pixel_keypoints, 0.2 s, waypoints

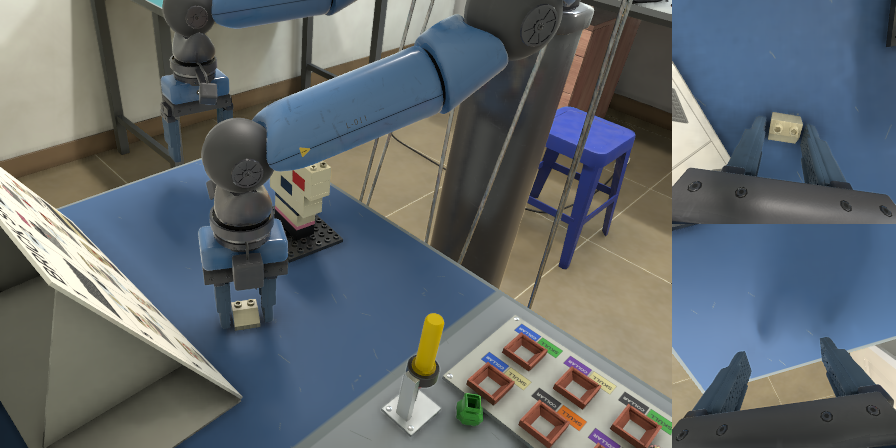R -227 -130 960, -7 80 59, -82 29 -49, 80. L -113 109 716, -7 80 60, 96 -11 25, 42. Base. Camera 539, 7 -80 -59

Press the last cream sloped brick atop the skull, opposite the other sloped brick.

R359281500 L407519504434626504385637503 B500500500
